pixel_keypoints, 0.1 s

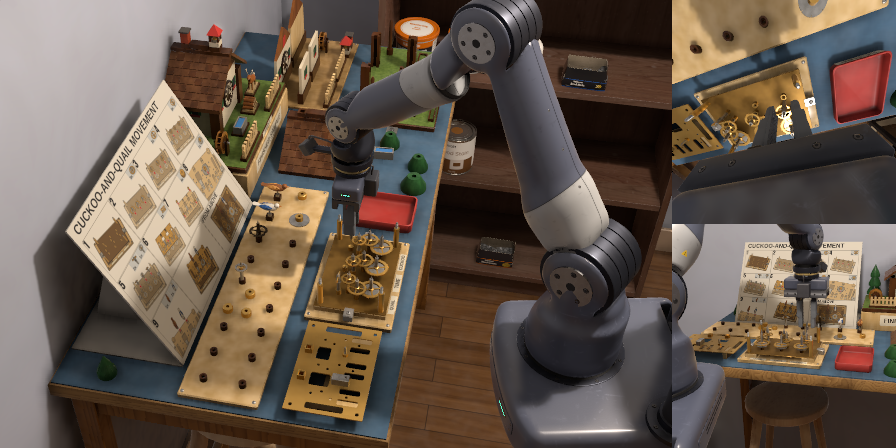R 27 -2 1641, 0 76 66, 21 -64 74, 22. Camera 1160, 0 -76 -65

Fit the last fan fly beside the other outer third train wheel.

R515426505512515506515495504
